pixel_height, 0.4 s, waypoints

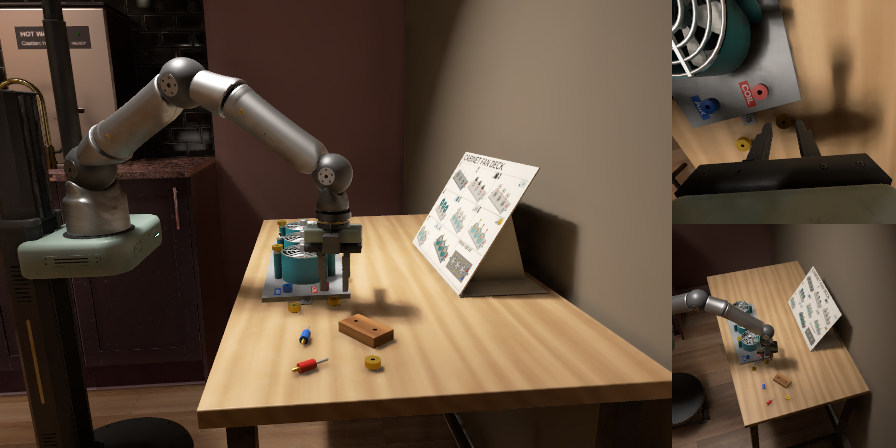R -10 330 880, 0 100 0, 99 0 -11, 33. Camera 374, 0 23 97, 100 2 0

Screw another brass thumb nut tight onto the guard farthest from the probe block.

R333296016500502500500
